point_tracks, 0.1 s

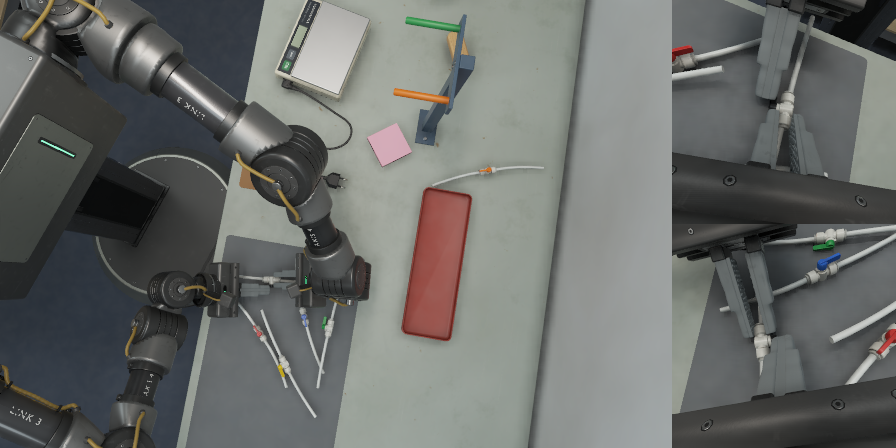R -160 144 1146, 75 9 65, -1 99 -12, 0. L -122 123 1152, -73 7 68, 0 -100 10, 12. Base. Camera 1175, 1 -10 -99
0: (212.0, 288.8, 1.068)
1: (262.0, 284.4, 1.147)
2: (261.8, 293.7, 1.145)
10: (318.3, 279.2, 1.071)
11: (279.4, 271.5, 1.154)
12: (279.2, 286.2, 1.150)
base: (0.000, 0.000, 0.000)

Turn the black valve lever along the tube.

0: (212.4, 288.7, 1.071)
1: (261.9, 284.2, 1.151)
2: (261.7, 293.4, 1.148)
10: (318.6, 279.2, 1.071)
11: (279.7, 274.3, 1.153)
12: (279.6, 283.7, 1.151)
